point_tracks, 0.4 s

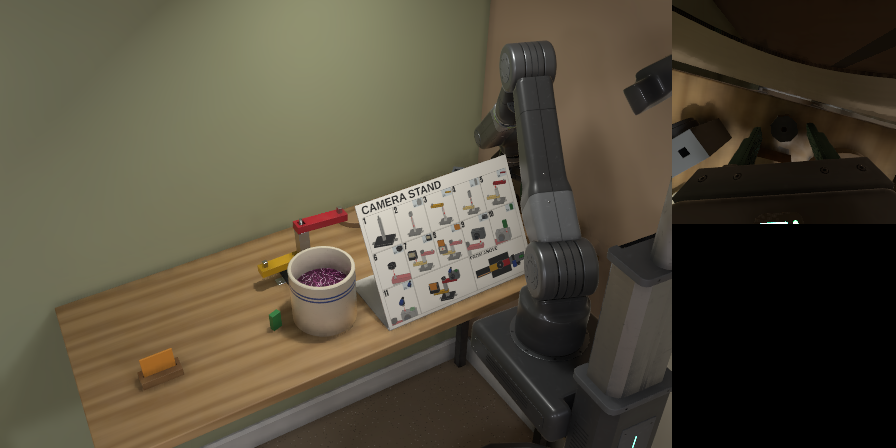R 496 -88 2016, 16 72 68, 73 37 -57, 63. Base. Camera 1191, -5 -80 -60
0: (511.3, 158.4, 1.935)
1: (498.2, 186.6, 2.039)
2: (524.0, 196.9, 1.992)
base: (0.000, 0.000, 0.000)

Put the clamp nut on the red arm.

0: (511.3, 163.4, 1.946)
1: (498.2, 191.1, 2.051)
2: (523.9, 201.4, 2.004)
